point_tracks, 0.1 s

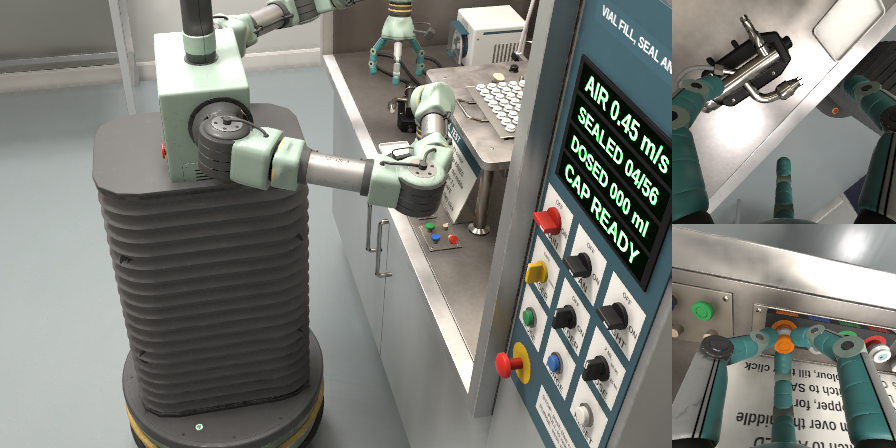R 202 -70 1781, -1 79 62, 14 -61 78, 15, tips 0 -15 146, 13 8 145, -14 7 146. L 157 -393 2028, -3 91 42, -7 41 -91, 121, tips 0 68 147, 59 -34 147, -59 -34 147. Base. Camera 1093, 1 -78 -62
0: (427.4, 148.4, 1.707)
1: (422.7, 197.1, 1.767)
2: (423.4, 188.3, 1.794)
3: (0.000, -0.015, 0.146)
4: (0.013, 0.008, 0.145)
5: (-0.014, 0.007, 0.146)
10: (398.0, 25.9, 1.978)
11: (395.2, 79.1, 1.964)
12: (395.2, 66.4, 2.091)
13: (0.000, 0.068, 0.147)
14: (0.059, -0.034, 0.147)
15: (-0.059, -0.034, 0.147)
base: (0.000, 0.000, 0.000)

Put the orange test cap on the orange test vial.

0: (427.0, 149.9, 1.710)
1: (422.5, 196.7, 1.776)
2: (423.0, 191.5, 1.792)
3: (0.000, -0.005, 0.141)
4: (0.001, 0.000, 0.138)
5: (-0.001, 0.001, 0.139)
10: (398.1, 25.9, 1.978)
11: (395.2, 79.1, 1.964)
12: (395.2, 66.3, 2.092)
13: (0.000, 0.069, 0.146)
14: (0.059, -0.033, 0.147)
15: (-0.059, -0.035, 0.147)
